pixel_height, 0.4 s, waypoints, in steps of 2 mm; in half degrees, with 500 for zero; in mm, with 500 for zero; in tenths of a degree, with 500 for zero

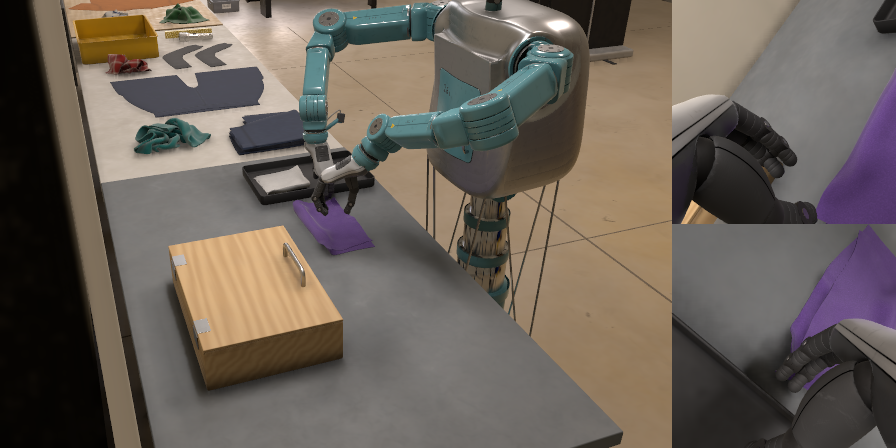R -43 855 1758, -16 89 42, 31 45 -84, 59, tips 15 10 124, 21 84 125, 4 84 126. L 0 776 1479, -3 100 0, 100 3 -3, 35, tips 15 -22 124, 21 -72 126, 4 -72 126. Base. Camera 1736, 0 48 87, 100 0 0

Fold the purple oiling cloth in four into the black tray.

R326186440500500500501t500501500i500501500m500499500 L335207480500500500501t500500500i500500500m500501500
